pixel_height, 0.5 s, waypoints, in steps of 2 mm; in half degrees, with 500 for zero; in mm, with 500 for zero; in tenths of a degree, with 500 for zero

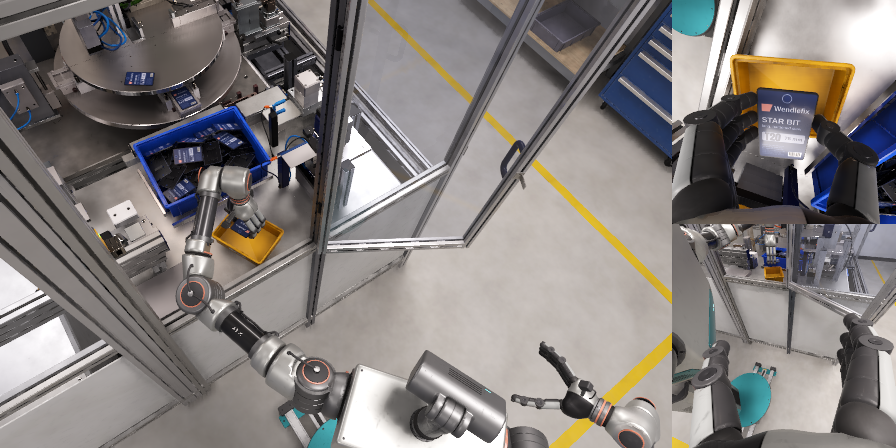R 594 1192 248, -72 37 58, 61 -7 79, 126, tips 0 -75 145, 23 74 147, 0 74 147, -23 74 147. L -170 1392 743, 3 100 -6, -86 5 51, 61, tips 0 41 145, 23 -38 147, 0 -38 146, -23 -37 147. Base. Camera 2465, 8 88 48, 100 -9 0

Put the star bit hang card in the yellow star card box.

R532374636500500500500 L244232506501500499485t500497500i500502500m500501500r500502500 B500500500
